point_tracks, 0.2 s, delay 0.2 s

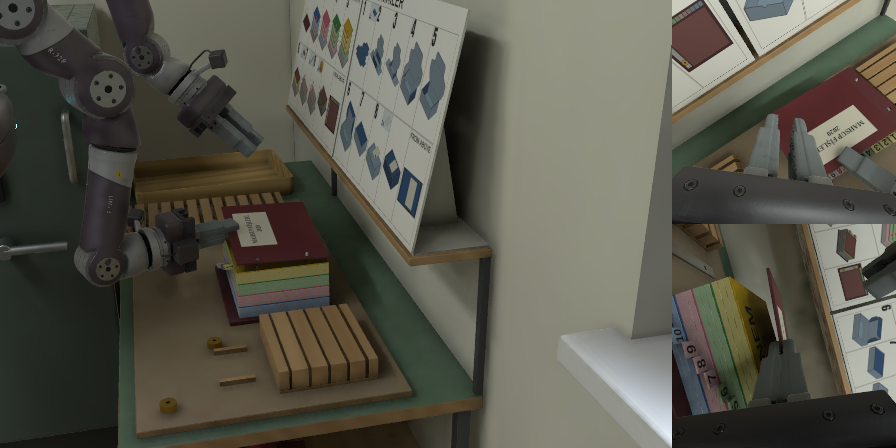R -179 8 1352, 82 -22 52, 4 -89 -45, 2. L -145 -136 1366, 74 64 21, -38 65 -65, 15. Base. Camera 1391, -2 -93 -37
0: (161.9, 244.6, 1.289)
1: (228.6, 233.5, 1.357)
2: (228.4, 221.8, 1.347)
10: (195.0, 95.4, 1.341)
11: (244.9, 149.1, 1.354)
12: (254.4, 136.8, 1.377)
base: (0.000, 0.000, 0.000)

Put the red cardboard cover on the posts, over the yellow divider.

0: (162.1, 244.3, 1.289)
1: (228.8, 237.0, 1.360)
2: (228.5, 217.8, 1.344)
10: (198.5, 96.5, 1.346)
11: (244.9, 154.4, 1.360)
12: (263.1, 130.7, 1.383)
